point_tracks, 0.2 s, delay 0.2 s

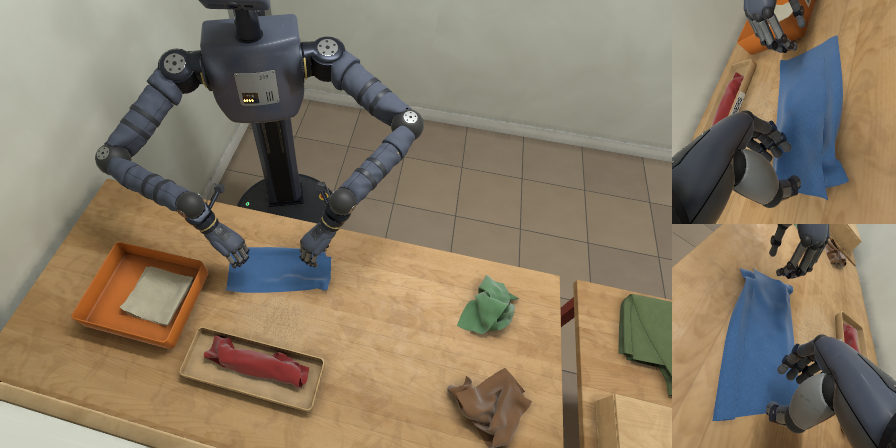R -310 88 1294, -8 55 83, 89 42 -19, 38, tips 15 21 124, 21 73 125, 4 73 125, -12 74 122, -28 76 109. L -58 86 1292, 10 55 83, 86 -47 21, 32, tips 15 -23 124, 21 -70 125, 4 -70 125, -12 -71 121, -27 -73 109. Base. Camera 1219, -1 -53 -85
0: (228.7, 230.9, 1.194)
1: (225.8, 247.7, 1.299)
2: (241.8, 255.8, 1.289)
3: (0.015, 0.021, 0.124)
4: (0.021, 0.073, 0.125)
5: (0.004, 0.073, 0.125)
6: (-0.012, 0.074, 0.122)
7: (-0.028, 0.076, 0.109)
10: (310.0, 230.2, 1.193)
11: (323.3, 247.2, 1.297)
12: (308.5, 255.4, 1.287)
13: (0.015, -0.023, 0.124)
14: (0.021, -0.070, 0.125)
15: (0.004, -0.070, 0.125)
16: (-0.012, -0.071, 0.121)
17: (-0.027, -0.073, 0.109)
base: (0.000, 0.000, 0.000)

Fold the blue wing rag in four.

0: (229.5, 220.3, 1.225)
1: (226.6, 243.2, 1.321)
2: (244.5, 246.2, 1.316)
7: (-0.028, 0.075, 0.109)
10: (309.6, 220.7, 1.221)
11: (321.9, 243.2, 1.317)
12: (305.6, 247.2, 1.311)
15: (0.004, -0.071, 0.125)
base: (0.000, 0.000, 0.001)
